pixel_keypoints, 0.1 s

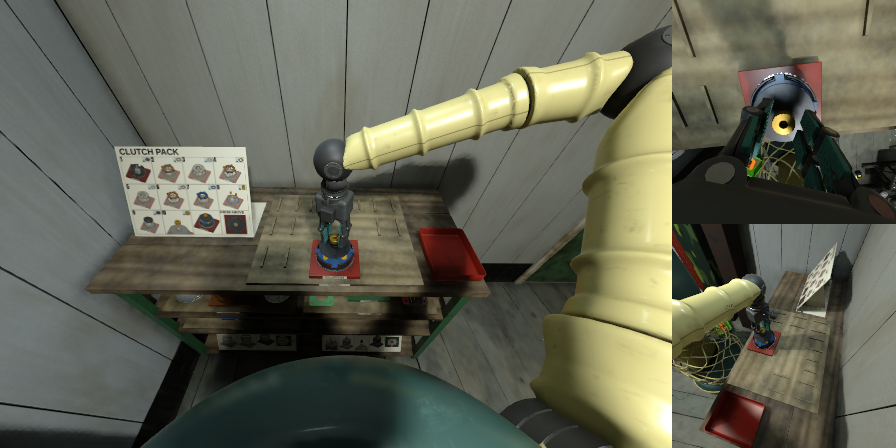R -3 31 629, 0 71 71, 92 28 -29, 39. Base. Head -5 45. Camera 1394, 0 -71 -71

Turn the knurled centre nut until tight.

R498466499488517484508515515 B500500500
